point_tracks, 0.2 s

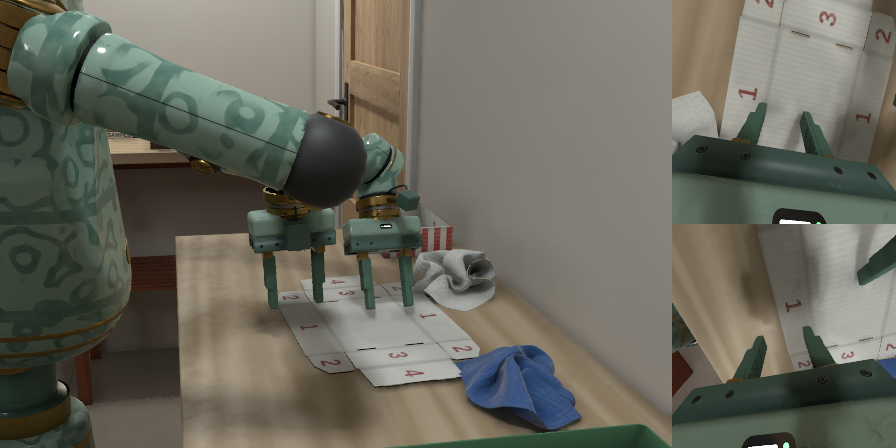R -55 99 1149, 4 97 26, 97 -11 24, 52. L 79 112 1242, 10 98 -17, -97 5 -24, 48. Base. Camera 443, 1 -97 -25
0: (289.6, 210.0, 1.118)
1: (269.0, 298.1, 1.141)
2: (320.0, 291.4, 1.158)
10: (379.5, 219.5, 1.262)
11: (366.1, 300.5, 1.234)
12: (409.6, 297.0, 1.250)
base: (0.000, 0.000, 0.000)

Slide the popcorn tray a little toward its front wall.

0: (285.0, 214.2, 1.117)
1: (264.4, 302.2, 1.140)
2: (315.6, 295.6, 1.157)
10: (379.3, 226.2, 1.263)
11: (366.2, 307.4, 1.235)
12: (409.6, 303.7, 1.251)
